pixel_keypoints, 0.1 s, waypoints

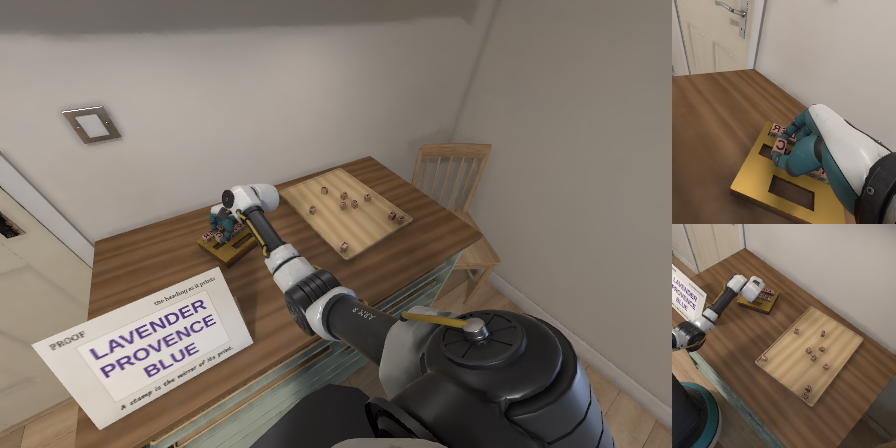R -355 33 754, -36 77 52, -81 -54 24, 9, tips 15 30 124, 15 63 125, 7 45 63, -10 43 56, -22 42 51. Base. Head -40 42. Camera 1470, 2 -72 -69

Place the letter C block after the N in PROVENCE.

R390471516388522514384517512t502517495i503483494m500500500r500500500l501500500 B500500500 E501500
